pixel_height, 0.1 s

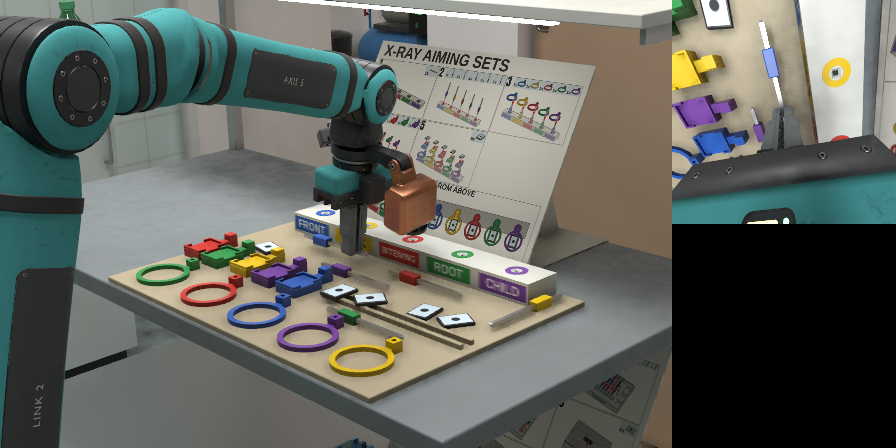R 0 510 1487, -8 99 10, 75 -1 66, 4. Camera 545, -1 31 95, 100 4 0

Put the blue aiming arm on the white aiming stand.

R349230052501489481497
